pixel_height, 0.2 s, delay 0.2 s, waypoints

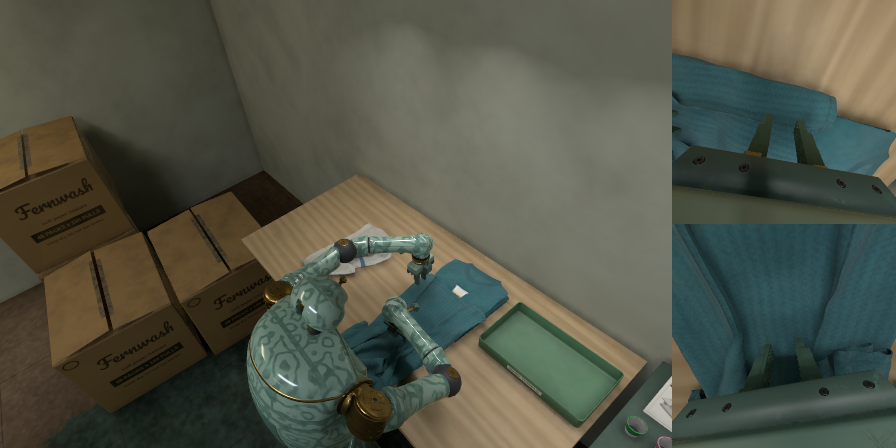R 51 1412 870, 9 99 9, 68 1 -73, 30. L 156 1336 1079, -1 100 0, 75 1 66, 30. Base. Camera 1428, -10 67 74, 99 14 0

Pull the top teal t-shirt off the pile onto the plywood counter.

R401335015500500499500 L421281078500500500500 B499500500
